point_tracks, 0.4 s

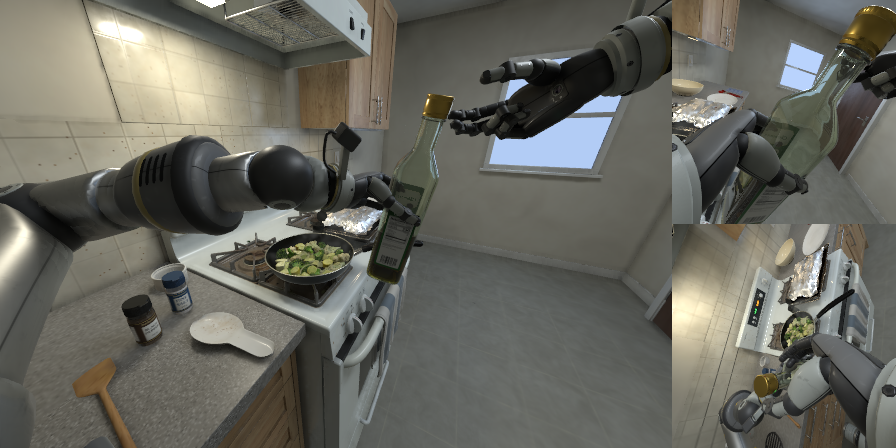R 166 -149 272, -100 9 -2, 0 23 97, 53, tips 13 7 104, 20 72 105, 5 72 105, -8 34 55, -18 33 50. L 117 -27 348, 87 49 6, -23 51 -83, 60, tips 12 -2 106, 17 -79 107, 3 -71 106, -10 -75 102, -24 -75 92. Head 28 22. Camera 440, 0 -93 -37
0: (567.9, 92.0, 0.274)
1: (492.0, 73.4, 0.236)
2: (455.9, 120.4, 0.307)
3: (0.013, 0.007, 0.104)
4: (0.020, 0.072, 0.105)
5: (0.005, 0.072, 0.105)
6: (-0.008, 0.034, 0.055)
7: (-0.018, 0.033, 0.050)
10: (343.3, 167.0, 0.341)
11: (411.8, 218.5, 0.315)
12: (409.3, 195.4, 0.381)
13: (0.012, -0.002, 0.106)
14: (0.017, -0.079, 0.107)
15: (0.003, -0.071, 0.106)
16: (-0.010, -0.075, 0.102)
17: (-0.024, -0.075, 0.092)
head: (0.488, 0.383)

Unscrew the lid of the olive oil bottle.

0: (617.3, 104.6, 0.238)
1: (504.8, 71.8, 0.236)
2: (482.3, 141.9, 0.280)
3: (0.013, 0.006, 0.105)
5: (0.005, 0.073, 0.105)
7: (-0.017, 0.033, 0.049)
10: (348.1, 164.7, 0.340)
11: (410.5, 219.4, 0.332)
12: (410.1, 197.1, 0.382)
13: (0.014, -0.035, 0.104)
14: (0.017, -0.067, 0.108)
15: (0.004, -0.057, 0.103)
16: (-0.010, -0.074, 0.102)
17: (-0.024, -0.072, 0.093)
